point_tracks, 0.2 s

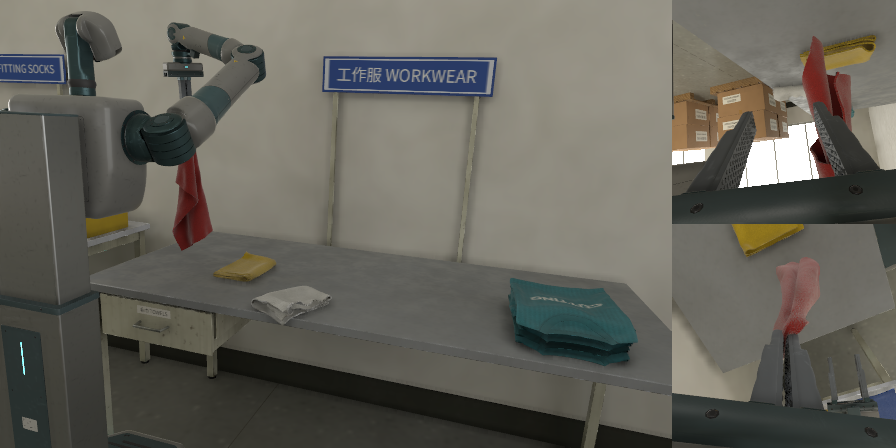R -540 -410 1665, -1 95 32, -78 19 -60, 4. L -791 -116 1757, 71 63 -32, 51 -15 84, 64. Base. Camera 1375, 5 -97 -22
0: (183.0, 75.3, 1.627)
1: (189.2, 109.9, 1.672)
2: (182.9, 110.2, 1.658)
10: (110.9, 174.2, 1.795)
11: (137.9, 191.7, 1.792)
12: (118.3, 193.9, 1.721)
base: (0.000, 0.000, 0.000)

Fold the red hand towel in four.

0: (186.7, 76.5, 1.657)
1: (193.1, 110.2, 1.705)
2: (187.9, 110.7, 1.694)
10: (110.3, 173.5, 1.795)
11: (137.1, 192.0, 1.796)
12: (117.5, 194.2, 1.725)
